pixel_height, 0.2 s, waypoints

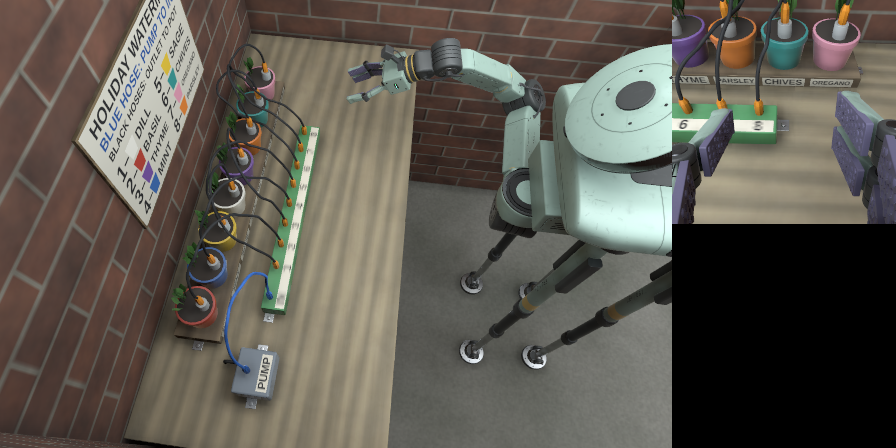R 47 923 874, -86 50 12, 13 -2 99, 70. Base. Camera 1131, 0 89 45, 100 0 0

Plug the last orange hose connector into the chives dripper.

done
